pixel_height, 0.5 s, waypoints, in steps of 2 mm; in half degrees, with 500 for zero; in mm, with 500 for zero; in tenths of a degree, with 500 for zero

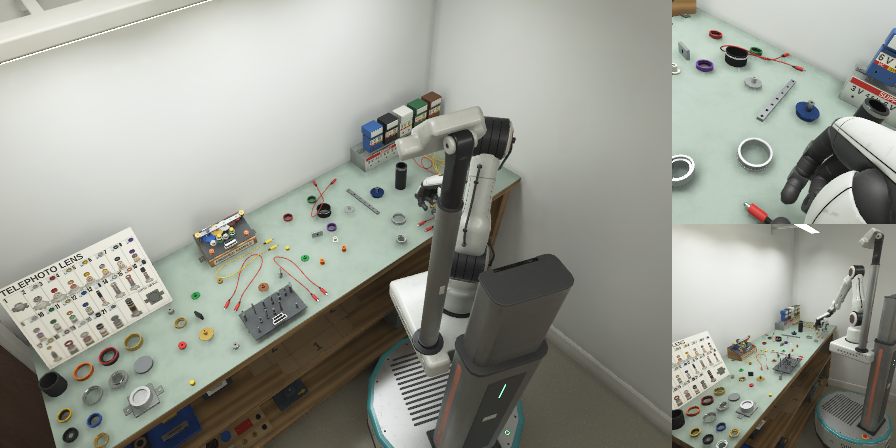R 281 1229 1226, -14 96 -22, -69 6 72, 6, tips 24 47 154, 25 87 157, 9 62 105, -14 57 93, -30 56 84. Base. Camera 2110, -5 72 69, 100 7 0

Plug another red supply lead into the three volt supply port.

R431221423509493503501t500500500i500499500m500500500r500499500l500500500 B500500500
